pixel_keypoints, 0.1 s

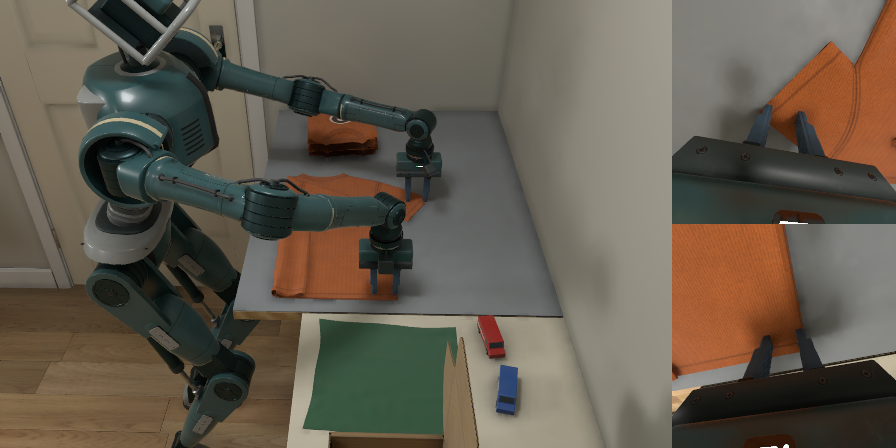R 106 139 1430, 2 79 61, 100 1 -5, 34. L 209 -72 1700, 2 80 60, -100 -1 4, 33. Base. Camera 1799, -2 -79 -61

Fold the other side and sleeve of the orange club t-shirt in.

R549534503536596503558597503 L582401503569460503589460503 B500500500
